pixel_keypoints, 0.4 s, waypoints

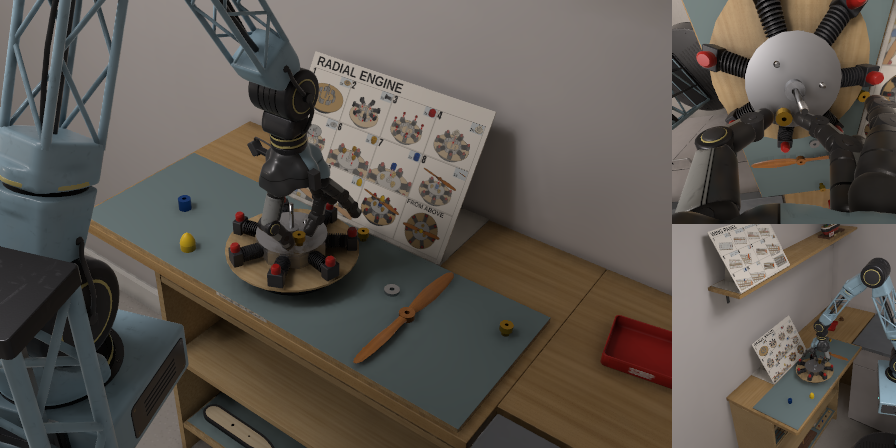R -65 13 1394, 5 79 61, 73 -45 52, 26, tips 0 -26 176, 30 107 170, 0 23 178, -30 108 170. Base. Camera 1844, 1 -81 -59

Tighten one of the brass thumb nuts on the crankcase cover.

R456424500458518498466500501t500506498i500515490m500492498r500515489 B500500500
